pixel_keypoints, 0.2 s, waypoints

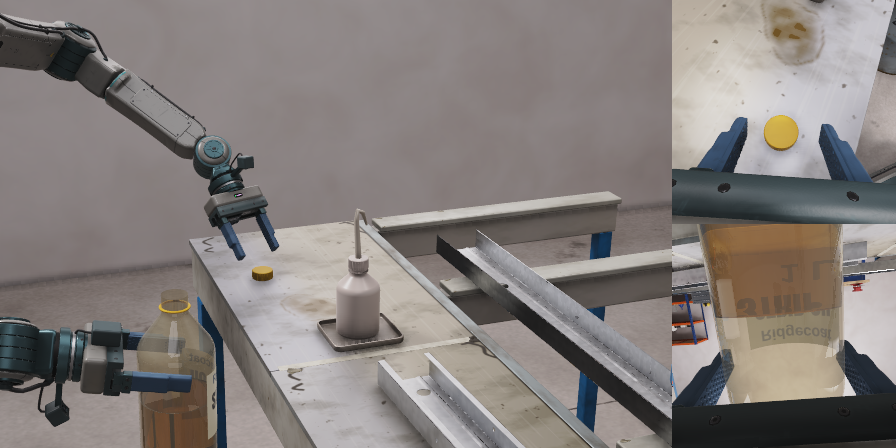R -202 179 1434, 96 10 25, -20 -34 92, 97. L -153 47 2151, 44 86 -27, -78 21 -59, 68. Camera 1771, 0 -94 -34

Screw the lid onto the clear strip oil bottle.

R247694500345733503340677497 L397474501404561501442545501
